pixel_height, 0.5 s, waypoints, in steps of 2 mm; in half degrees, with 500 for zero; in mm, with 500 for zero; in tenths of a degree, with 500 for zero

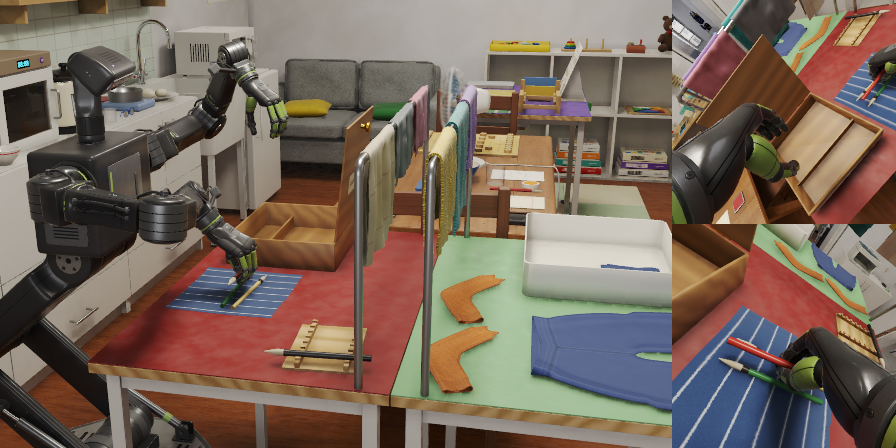R -225 707 1845, 3 99 13, 97 0 -25, 0, tips 15 45 122, 21 53 125, 4 50 124, -12 49 122, -28 62 109. L -194 431 2179, 1 100 1, -84 0 55, 50, tips 15 -14 124, 21 -79 126, 4 -80 126, -12 -80 122, -28 -81 109. Base. Camera 1527, 0 30 95, 100 1 0

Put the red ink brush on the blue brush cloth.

R242275408499501500500t503516493i499488495m501496499r500498500l500499500 L263131548500500500501t500500500m500500500l500500499 B500500500
